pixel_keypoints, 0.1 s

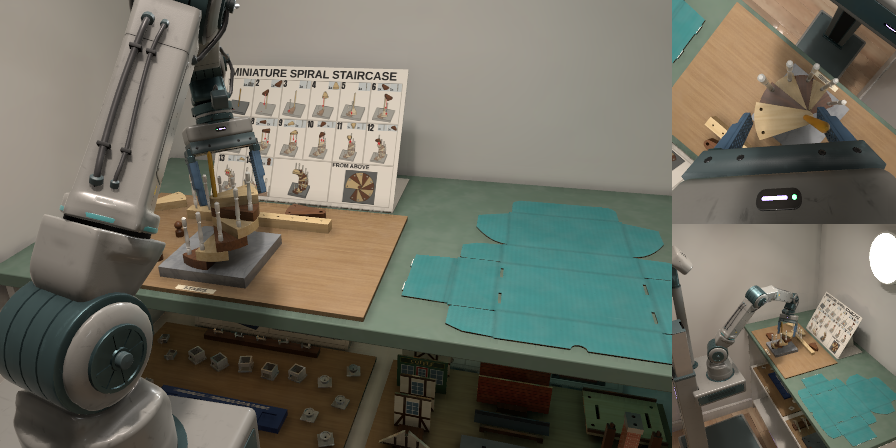R -177 -54 987, 22 97 7, -88 23 -41, 94. Camera 511, -3 -90 -44

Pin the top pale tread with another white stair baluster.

R377334499424428501361447499
